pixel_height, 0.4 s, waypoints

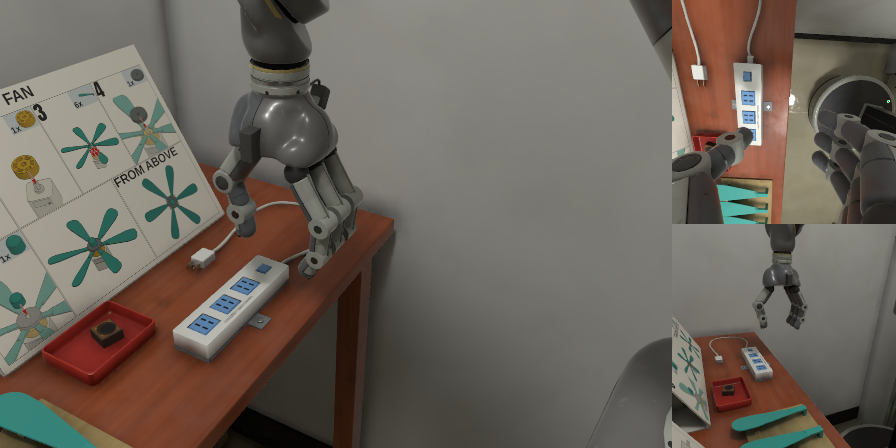R -52 393 596, -1 100 0, 88 1 -47, 79, tips 0 -52 176, 30 50 178, 0 50 178, -30 51 179. Camera 547, 1 54 84, 100 -2 0

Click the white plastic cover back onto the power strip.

R284232155499500499501t500499500i500500500m500500500r500500500
